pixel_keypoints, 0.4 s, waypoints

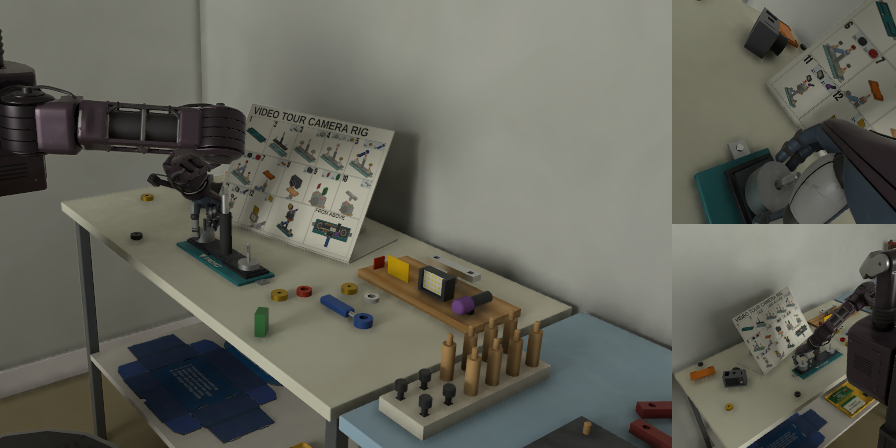R -294 13 1676, -3 94 34, 37 -31 88, 49, tips 12 7 105, 20 69 105, 5 69 106, -9 36 47, -18 35 43. Base. Camera 636, 3 -94 -34

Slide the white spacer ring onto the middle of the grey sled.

R367425499360510497378495500t500497500i500504500m500504500r500497506l500498506 B500500500
